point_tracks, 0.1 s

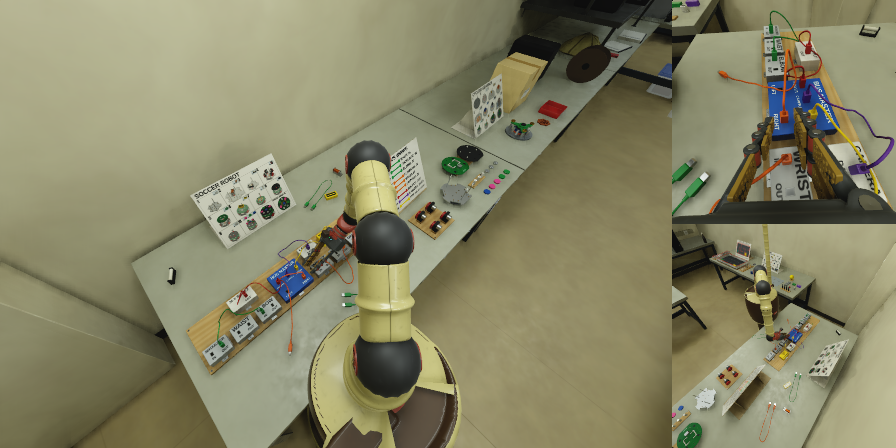R -103 175 1092, -62 75 21, -62 -64 45, 31. Base. Camera 1084, 0 -60 -80
0: (328.0, 243.7, 1.066)
1: (313.9, 269.1, 1.081)
2: (306.9, 260.5, 1.103)
base: (0.000, 0.000, 0.000)

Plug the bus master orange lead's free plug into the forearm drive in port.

0: (331.2, 236.3, 1.040)
1: (318.1, 262.9, 1.058)
2: (309.7, 254.5, 1.074)
